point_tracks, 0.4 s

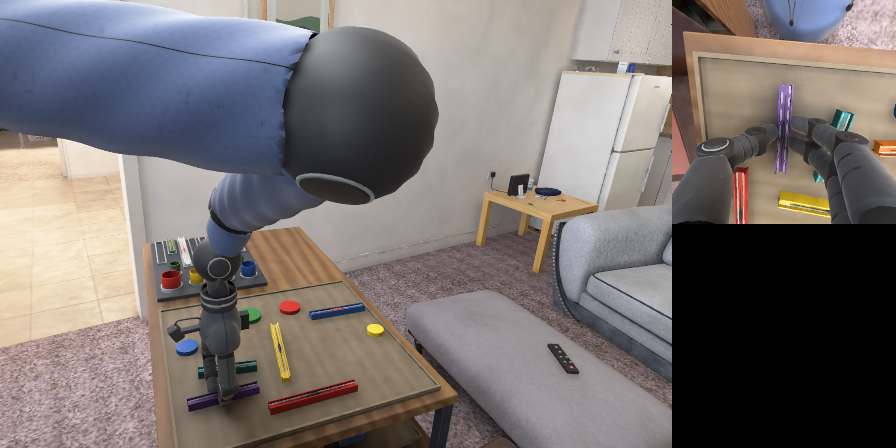R -208 303 815, -6 93 35, -42 -34 84, 14, tips 0 -20 177, 15 17 178, -15 17 178. Base. Camera 616, 5 -93 -35
0: (219.6, 332.0, 0.773)
1: (223.8, 393.3, 0.801)
2: (220.0, 381.3, 0.829)
3: (0.000, -0.020, 0.177)
4: (0.015, 0.017, 0.178)
5: (-0.015, 0.017, 0.178)
base: (0.000, 0.000, 0.000)

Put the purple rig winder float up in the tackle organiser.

0: (219.3, 326.6, 0.770)
1: (222.7, 385.8, 0.804)
2: (220.4, 378.8, 0.821)
3: (0.000, -0.011, 0.174)
4: (0.015, 0.011, 0.176)
5: (-0.015, 0.010, 0.177)
